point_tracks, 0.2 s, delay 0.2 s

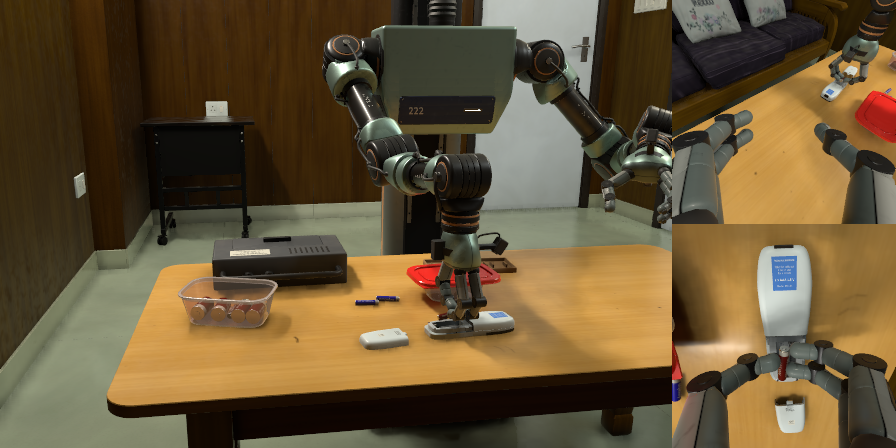R 198 152 998, 0 97 24, 27 23 -94, 6, tips 0 -12 129, 12 14 129, -12 9 131. L 538 -28 1078, -47 71 -53, -83 -14 54, 68, tips 0 43 146, 12 -42 147, -12 -43 147. Base. Camera 420, 0 -97 -24
0: (458.0, 245.1, 0.969)
1: (451.0, 311.7, 1.010)
2: (458.2, 317.7, 0.986)
3: (0.000, -0.012, 0.129)
4: (0.012, 0.014, 0.129)
5: (-0.012, 0.009, 0.131)
10: (648.2, 163.3, 1.142)
11: (609.1, 204.3, 1.102)
12: (663.2, 210.3, 1.054)
13: (0.000, 0.043, 0.146)
14: (0.012, -0.042, 0.147)
15: (-0.012, -0.043, 0.147)
base: (0.000, 0.000, 0.000)

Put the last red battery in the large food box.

0: (458.0, 240.4, 0.967)
1: (451.8, 308.1, 1.006)
2: (457.2, 312.5, 0.987)
3: (0.000, -0.010, 0.128)
4: (0.012, 0.012, 0.129)
5: (-0.012, 0.006, 0.129)
10: (648.2, 163.3, 1.142)
11: (609.0, 204.3, 1.102)
12: (663.1, 210.3, 1.054)
14: (0.012, -0.043, 0.147)
15: (-0.012, -0.042, 0.147)
